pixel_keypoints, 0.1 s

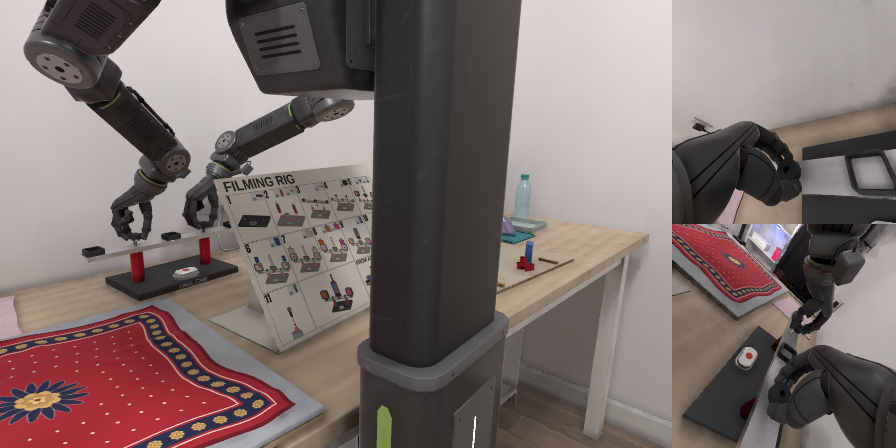R -322 -2 1089, 0 98 22, -75 14 -65, 22, tips 13 22 104, 20 56 105, 5 57 105, -8 36 47, -19 35 42. L -433 23 966, 0 98 22, 99 4 -14, 23, tips 13 -21 104, 20 -56 105, 5 -56 105, -8 -35 49, -18 -34 44. Base. Camera 356, 1 -98 -22

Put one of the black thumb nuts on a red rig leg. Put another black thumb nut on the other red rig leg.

R365428502373500497363502506t502508498i499496499m500496499r500500500l500500500 L295437501306519502295519500t499492498i500503500m500504498r500500500l500500500
